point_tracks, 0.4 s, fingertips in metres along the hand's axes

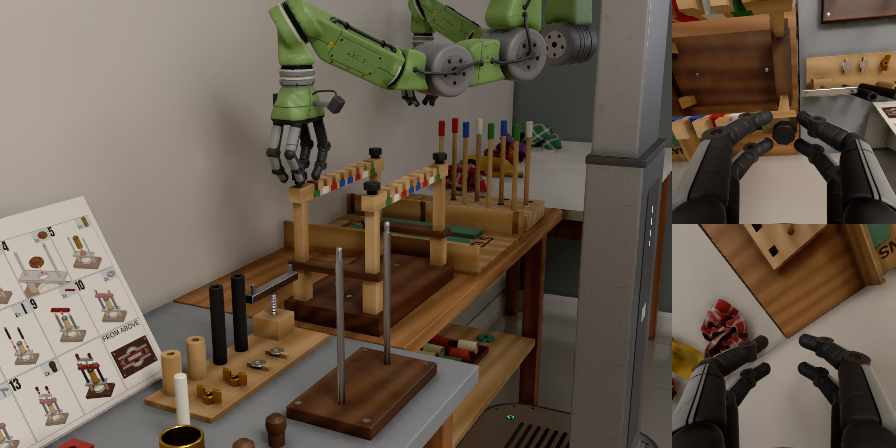R 238 -346 2252, -1 97 24, -90 10 -43, 33, tips 18 -25 146, 18 25 147, -18 24 146, -18 -25 147. L -62 -87 1381, 2 96 27, -57 23 -79, 25, tips 18 21 147, 18 -20 147, -18 -20 147, -18 20 147. Base. Camera 1301, -2 -96 -26
0: (421.5, 56.2, 2.223)
1: (428.0, 99.5, 2.264)
2: (411.8, 100.1, 2.241)
3 thumb: (0.018, -0.025, 0.146)
4 index: (0.018, 0.025, 0.147)
5 middle: (-0.018, 0.024, 0.146)
6 ring: (-0.018, -0.025, 0.147)
10: (296.8, 102.2, 1.349)
11: (290.7, 174.6, 1.363)
12: (306.7, 169.9, 1.399)
13 thumb: (0.018, 0.021, 0.147)
14 index: (0.018, -0.020, 0.147)
15 middle: (-0.018, -0.020, 0.147)
16 ring: (-0.018, 0.020, 0.147)
base: (0.000, 0.000, 0.000)

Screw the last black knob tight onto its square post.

0: (421.6, 56.2, 2.223)
1: (428.0, 99.5, 2.264)
2: (411.9, 100.1, 2.241)
5 middle: (-0.018, 0.023, 0.147)
6 ring: (-0.018, -0.024, 0.147)
10: (296.7, 102.2, 1.348)
11: (301.6, 174.9, 1.360)
12: (296.4, 169.6, 1.402)
